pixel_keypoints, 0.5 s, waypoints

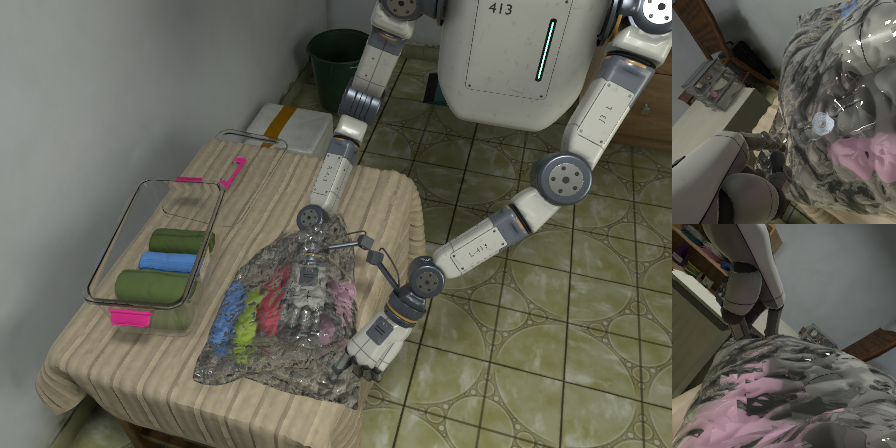R -43 216 1095, -4 95 32, -9 32 -94, 0, tips 64 95 80, 23 80 105, 4 84 111, -13 78 106, -32 68 91. L 48 264 1043, -5 74 67, 77 -40 50, 0, tips 33 -78 94, 29 -110 122, 5 -40 64, -10 -38 58, -22 -38 55. Camera 1458, -2 -69 -72

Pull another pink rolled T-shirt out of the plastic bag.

R478582500t500500500i501500500m500501501r500500500l500500501 L531659505t501500500i500500500m500500500r500500500l500501500
